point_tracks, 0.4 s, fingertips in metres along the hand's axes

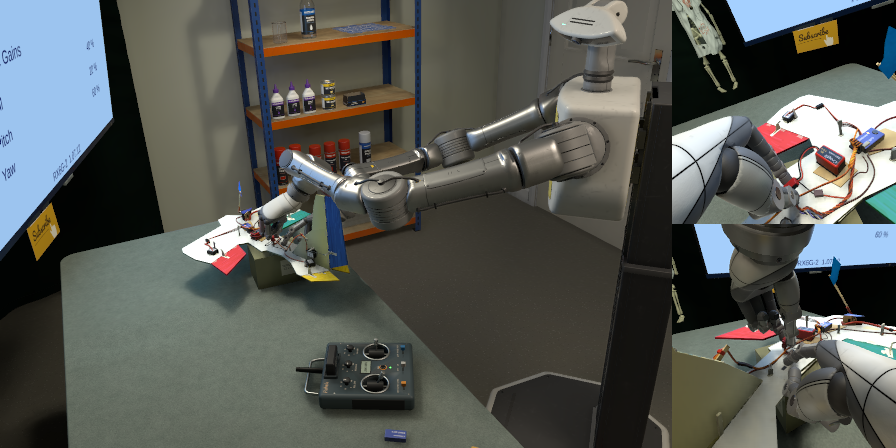R -76 78 1716, -28 95 -10, -89 -22 39, 0, tips 27 86 102, 34 125 127, 5 43 69, -11 41 63. L -179 30 1720, -8 74 66, 89 -24 38, 0, tips 17 -41 135, 17 -63 136, 7 -47 81, -11 -43 72. Camera 909, -6 -90 -43
0: (320.3, 210.1, 1.728)
1: (311.2, 251.4, 1.712)
2: (305.0, 249.7, 1.720)
3 thumb: (0.027, 0.086, 0.102)
4 index: (0.034, 0.125, 0.127)
5 middle: (0.005, 0.043, 0.069)
6 ring: (-0.011, 0.041, 0.063)
10: (272.3, 201.0, 1.640)
11: (275.0, 232.7, 1.723)
12: (268.5, 234.5, 1.716)
13 thumb: (0.017, -0.041, 0.135)
14 index: (0.017, -0.063, 0.136)
15 middle: (0.007, -0.047, 0.081)
16 ring: (-0.011, -0.043, 0.072)

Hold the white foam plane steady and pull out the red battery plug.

0: (320.0, 211.4, 1.732)
1: (311.6, 252.7, 1.715)
2: (305.5, 251.1, 1.723)
3 thumb: (0.027, 0.085, 0.102)
4 index: (0.024, 0.114, 0.132)
5 middle: (0.006, 0.044, 0.069)
10: (272.1, 201.2, 1.640)
11: (274.9, 232.9, 1.724)
12: (268.1, 234.7, 1.716)
13 thumb: (0.020, -0.068, 0.122)
14 index: (0.024, -0.030, 0.121)
15 middle: (0.007, -0.047, 0.075)
16 ring: (-0.011, -0.043, 0.067)
